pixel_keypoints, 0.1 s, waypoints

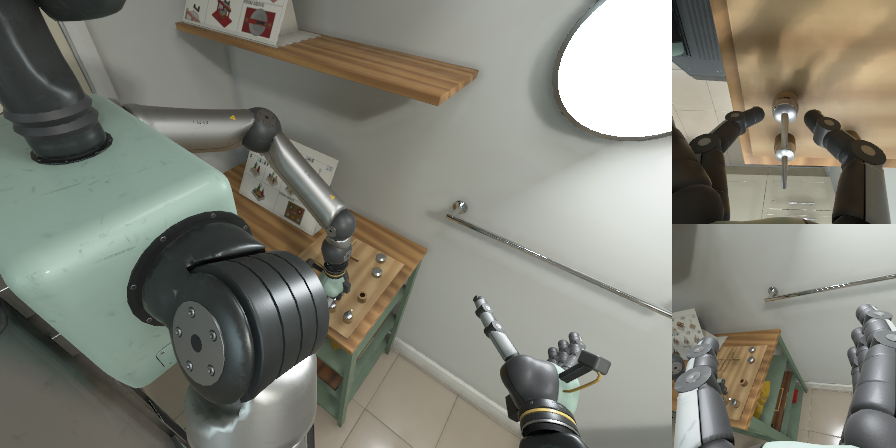R 306 168 510, 31 -47 83, 89 46 -7, 126, tips 0 -75 145, 23 74 147, 0 74 147, -23 74 147. L -12 233 930, -6 74 67, 66 -48 58, 38, tips 0 29 145, 23 -103 129, 0 -27 146, -23 -102 129. Base. Camera 851, 4 -73 -68

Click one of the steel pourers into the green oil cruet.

R702752500644620499726683502i500500500m500500500r500500500 L497580503500609500490624506t500497500i500501501m500504501r500500500 B500500500
